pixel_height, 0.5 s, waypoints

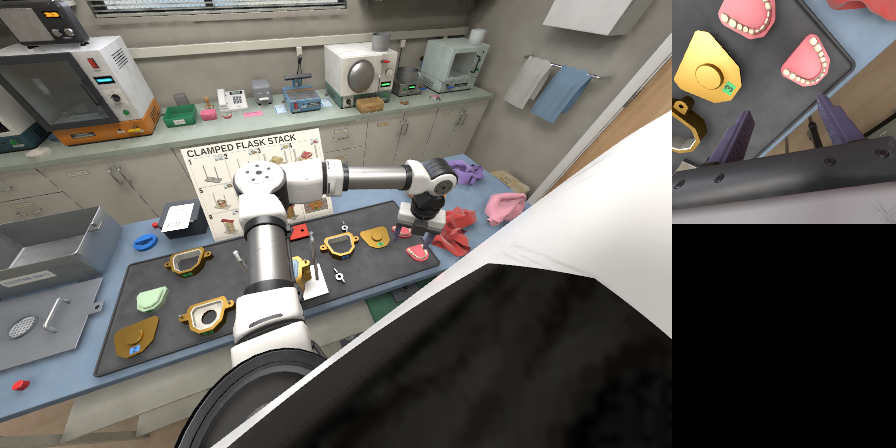R 217 519 394, 0 100 -1, 95 0 -30, 74. Base. Camera 611, 0 75 66, 100 0 0

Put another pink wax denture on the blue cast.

R419245047500528499500
